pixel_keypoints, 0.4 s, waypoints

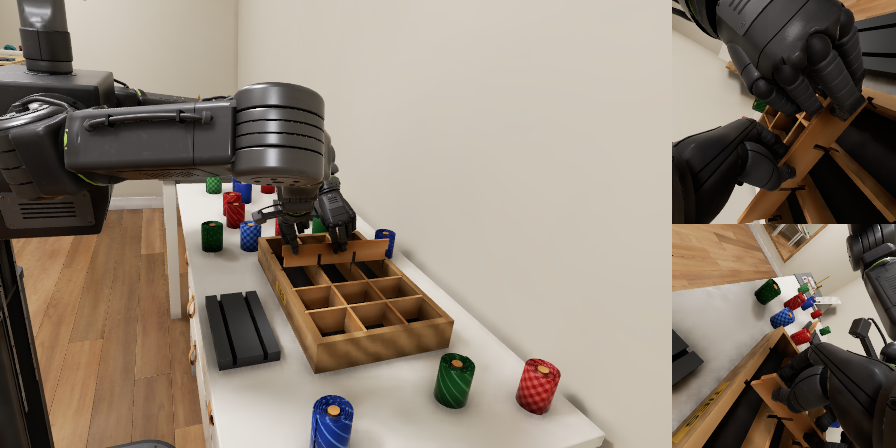R -85 50 900, 16 88 45, -37 -37 85, 0, tips 13 34 104, 20 46 106, 5 46 105, -8 35 48, -18 34 44. L 4 49 936, 16 88 44, -34 -37 87, 0, tips 12 -33 104, 20 -45 105, 6 -45 105, -9 -36 47, -18 -35 43. Base. Camera 488, 9 -93 -36

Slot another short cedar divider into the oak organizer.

R445463502460545499456537505t506538473i494477488m498481488r500500500l500500500 L490461502498533506502541500t504463475i496520489m498522485r500500500l500500500 B500500500
